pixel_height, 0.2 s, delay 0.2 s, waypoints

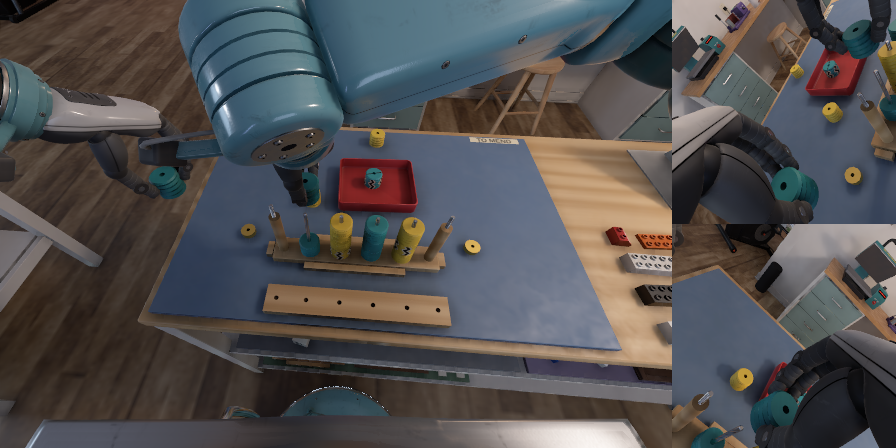R -43 274 247, 0 100 0, 8 0 100, 28, tips 15 25 124, 24 67 125, 6 69 125. L -231 272 258, 0 100 0, -57 0 -82, 28, tips 15 -25 124, 23 -68 125, 6 -69 125. Base. Head 0 56. Camera 472, 0 83 56, 100 0 0

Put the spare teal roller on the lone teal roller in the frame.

R298198170500500500485t501518495i499491497m500491497 L163177200500499501485t501482495i499508497m500511496 E496500
